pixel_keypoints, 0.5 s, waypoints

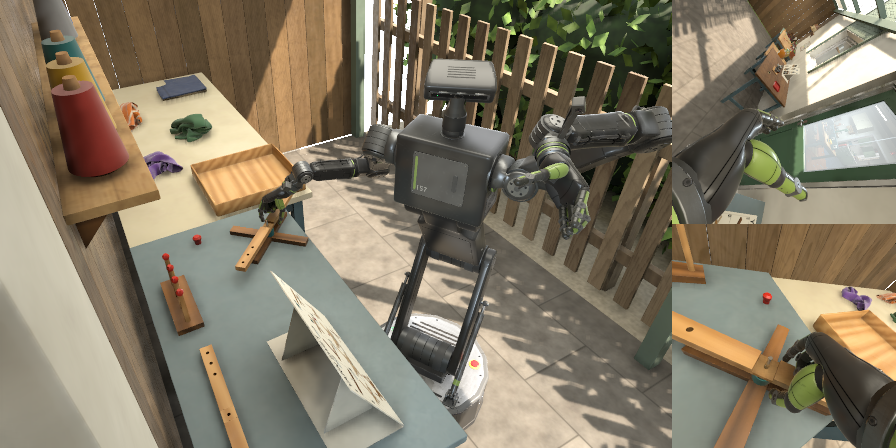R -238 -14 1829, -8 93 37, -96 -17 22, 30, tips 15 17 124, 15 81 125, 6 43 67, -10 41 58, -22 41 54. L 368 -37 864, -73 44 -52, -66 -66 36, 96, tips 15 12 123, 21 -106 124, 4 -106 125, -13 -107 122, -28 -104 102. Base. Camera 1151, -2 -80 -60

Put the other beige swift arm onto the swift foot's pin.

R435429485439477486429474485t500499500i500495500m500500506r500500505l500499505 L740427500 B500500500
